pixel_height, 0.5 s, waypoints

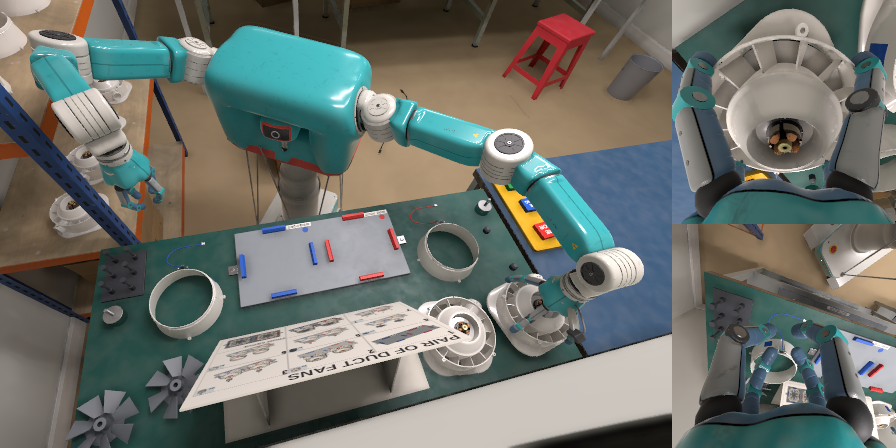R -368 587 427, 1 100 1, 98 -1 -22, 28, tips 0 -21 123, 20 0 123, 0 21 123, -20 0 123. L 501 703 238, -1 100 0, -83 -1 -56, 126, tips 0 83 117, 83 0 117, 0 -82 117, -83 0 116. Base. Camera 764, 5 84 54, 100 -6 0

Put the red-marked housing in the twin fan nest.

R145196177t500500500i501500500m500501500r499500500 L514276122500503500500t500484507i478500508m500521508r521500508
